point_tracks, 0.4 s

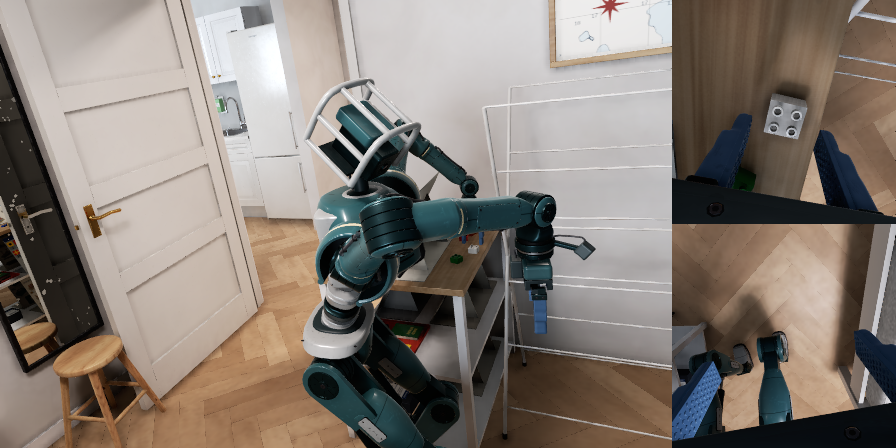R 391 167 956, 17 93 33, -27 36 -89, 110. L 496 60 1788, 16 93 33, 84 5 -54, 52. Base. Camera 1531, -17 -93 -33
0: (534.2, 252.8, 0.917)
1: (533.3, 292.7, 1.014)
2: (539.9, 327.6, 0.898)
10: (469.5, 208.5, 1.749)
11: (481.6, 240.2, 1.769)
12: (461.9, 238.8, 1.808)
base: (0.000, 0.000, 0.000)

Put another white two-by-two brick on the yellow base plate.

10: (469.9, 208.5, 1.753)
11: (482.1, 240.3, 1.771)
12: (462.5, 239.0, 1.811)
